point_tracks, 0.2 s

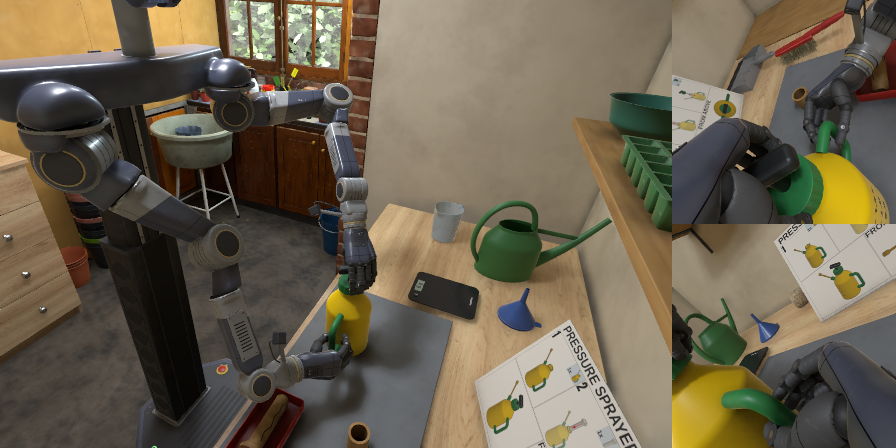R 3 290 936, 31 -29 91, 94 21 -25, 19, tips 15 29 125, 21 64 125, 4 63 125, -13 64 121, -28 66 109. L 39 149 961, -5 86 51, -19 -51 84, 55, tips 18 -14 124, 21 -85 125, 3 -84 125, -12 -76 121, -28 -78 109. Base. Camera 855, 5 -86 -51
0: (319.7, 367.2, 0.827)
1: (328.7, 334.8, 0.941)
2: (343.4, 339.2, 0.931)
3: (0.015, 0.029, 0.125)
4: (0.021, 0.064, 0.125)
5: (0.004, 0.063, 0.125)
6: (-0.013, 0.064, 0.121)
7: (-0.028, 0.066, 0.109)
10: (353.1, 241.5, 0.900)
11: (346.7, 270.9, 0.993)
12: (353.2, 289.3, 0.930)
13: (0.018, -0.014, 0.124)
14: (0.021, -0.085, 0.125)
15: (0.003, -0.084, 0.125)
16: (-0.012, -0.076, 0.121)
17: (-0.028, -0.078, 0.109)
base: (0.000, 0.000, 0.000)

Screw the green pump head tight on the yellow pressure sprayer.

0: (319.9, 367.0, 0.827)
1: (331.9, 335.5, 0.939)
2: (340.5, 338.2, 0.933)
3: (0.014, 0.037, 0.123)
10: (353.2, 241.6, 0.900)
11: (347.3, 272.6, 0.986)
12: (352.4, 287.3, 0.936)
13: (0.009, -0.048, 0.115)
14: (0.021, -0.057, 0.121)
15: (0.004, -0.072, 0.123)
